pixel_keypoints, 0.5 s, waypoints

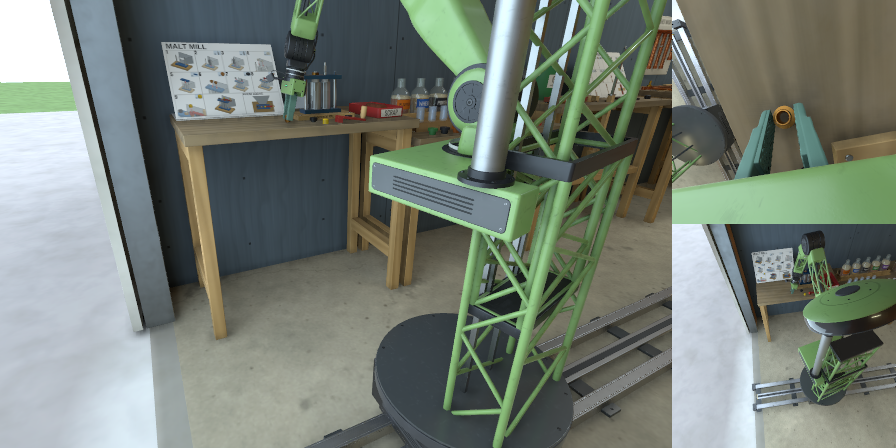R -172 -367 1350, -20 93 31, -44 -37 82, 26. Base. Camera 1018, 1 -92 -40

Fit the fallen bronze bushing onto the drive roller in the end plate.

R445291485450345506449343490 B500500500
